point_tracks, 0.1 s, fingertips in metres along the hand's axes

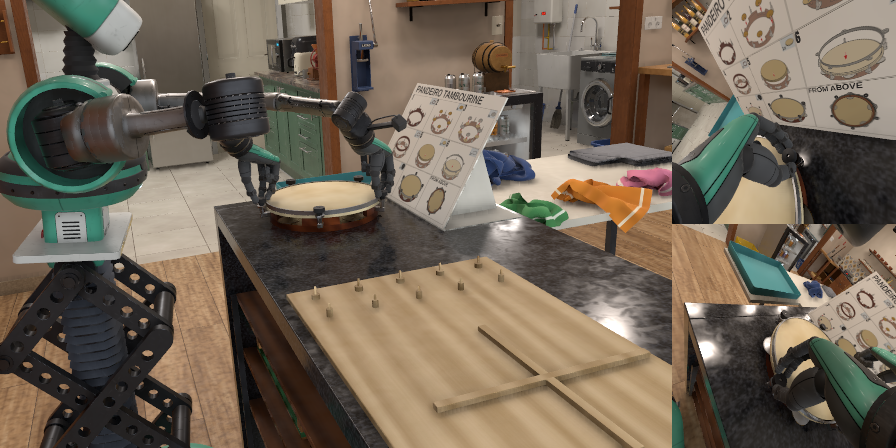R -173 -64 1487, 9 94 33, 57 -32 76, 16, tips 15 31 124, 24 61 125, 6 63 125, -10 43 56, -22 42 51. L 103 -79 1475, 8 94 33, -45 33 -83, 20, tips 15 -29 125, 24 -64 126, 7 -64 125, -10 -40 66, -21 -39 59. Base. Camera 444, -6 -95 -30
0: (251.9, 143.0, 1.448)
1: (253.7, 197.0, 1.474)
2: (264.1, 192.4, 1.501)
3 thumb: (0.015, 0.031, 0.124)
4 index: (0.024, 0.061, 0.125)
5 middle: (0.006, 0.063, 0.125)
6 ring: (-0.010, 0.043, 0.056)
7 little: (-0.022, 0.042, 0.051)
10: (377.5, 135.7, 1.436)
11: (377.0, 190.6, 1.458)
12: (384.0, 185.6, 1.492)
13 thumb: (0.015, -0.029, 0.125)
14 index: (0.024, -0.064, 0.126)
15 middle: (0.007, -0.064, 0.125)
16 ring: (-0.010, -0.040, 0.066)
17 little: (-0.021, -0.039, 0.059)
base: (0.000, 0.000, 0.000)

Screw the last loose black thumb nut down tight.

0: (251.9, 142.7, 1.448)
1: (255.8, 195.8, 1.479)
2: (261.9, 193.1, 1.495)
3 thumb: (0.016, 0.045, 0.120)
4 index: (0.023, 0.055, 0.123)
5 middle: (0.006, 0.056, 0.122)
6 ring: (-0.010, 0.042, 0.056)
10: (377.1, 135.9, 1.436)
11: (376.0, 190.6, 1.461)
12: (384.6, 186.2, 1.488)
13 thumb: (0.015, -0.032, 0.124)
14 index: (0.024, -0.061, 0.125)
15 middle: (0.007, -0.062, 0.124)
16 ring: (-0.010, -0.041, 0.065)
